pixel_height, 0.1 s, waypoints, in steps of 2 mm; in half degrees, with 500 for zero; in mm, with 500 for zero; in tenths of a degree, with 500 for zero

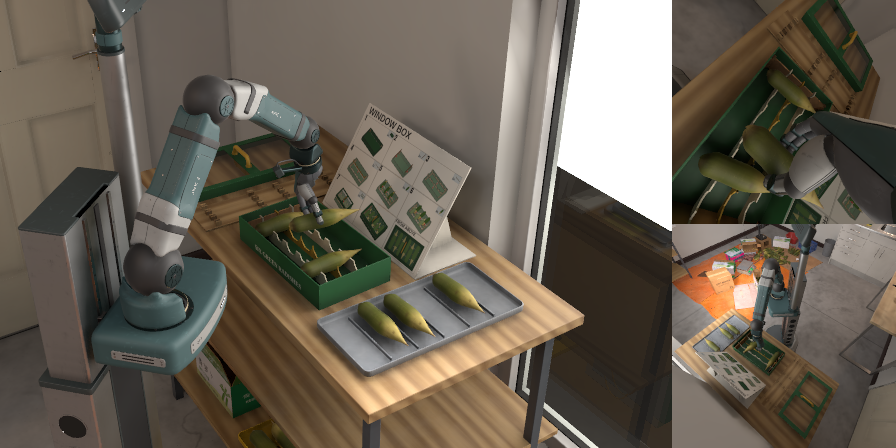R -49 1209 1927, 35 84 -40, -27 51 82, 37, tips 15 21 124, 24 72 126, 7 73 125. Base. Camera 2199, 0 54 84, 100 0 0

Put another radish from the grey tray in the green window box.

R297216488490473503485t501513498i499493498m500493498 B500500500
